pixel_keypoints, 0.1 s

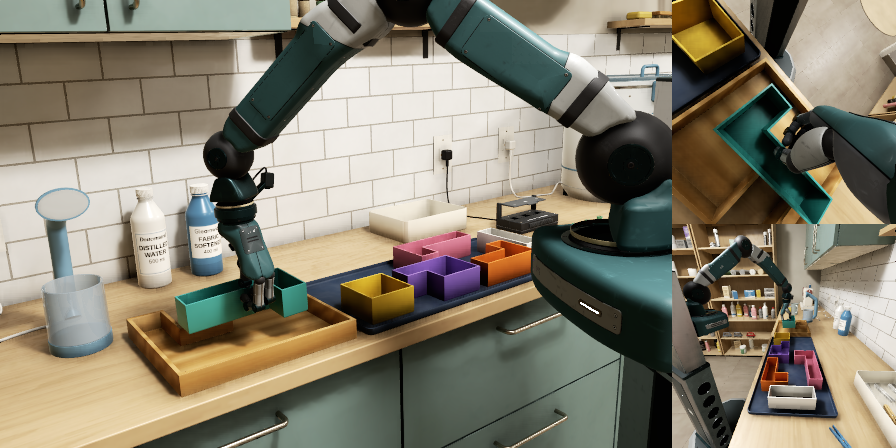R -153 114 1018, -32 70 64, 56 69 -46, 0, tips 18 51 120, 22 60 102, 5 62 109. Base. Camera 441, -4 -97 -25

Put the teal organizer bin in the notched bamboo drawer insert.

R426542504406607503411620503t499514492i500498500m500497499 B500500500
